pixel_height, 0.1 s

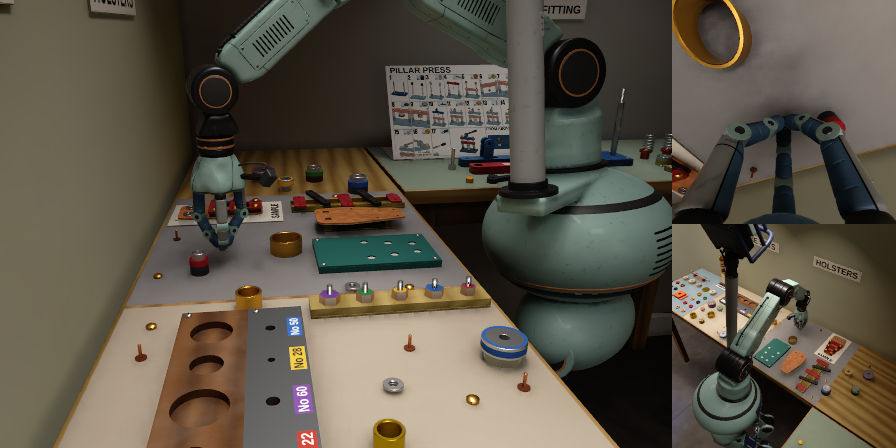R -195 342 887, 0 100 0, -72 0 -69, 0, tips 0 -7 146, 7 4 147, -7 4 147. Base. Camera 379, 0 33 94, 100 0 0

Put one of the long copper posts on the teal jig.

R238225060500500500501t500504498i493497497m507497497
